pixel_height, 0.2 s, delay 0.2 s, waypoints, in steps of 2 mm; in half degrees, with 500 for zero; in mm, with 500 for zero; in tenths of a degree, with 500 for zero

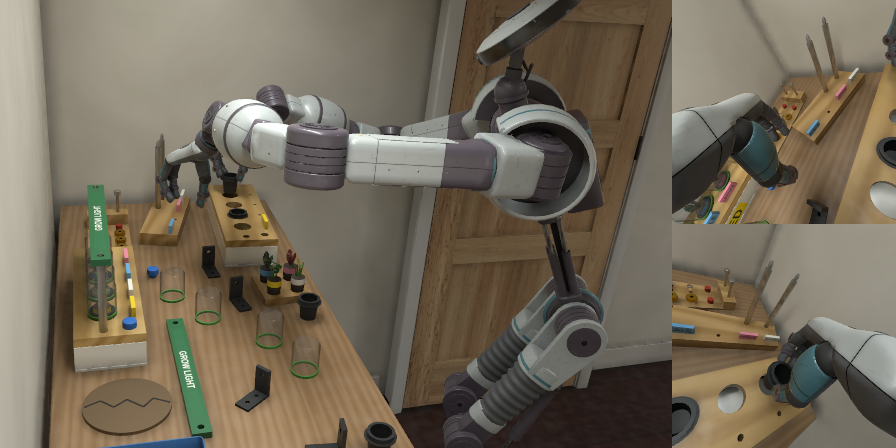R -240 725 2004, 0 100 0, -88 0 48, 42, tips 22 28 153, 34 89 155, 9 90 154. L -317 699 1724, 0 100 0, 93 0 -37, 59, tips 21 -18 153, 34 -97 155, 9 -98 155. Base. Camera 1732, 4 39 92, 100 -9 0

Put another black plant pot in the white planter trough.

R230174500500500500486t501511498i499495499m500495499 L185196516500499500501t500501500i500501500m500500500 B500500500
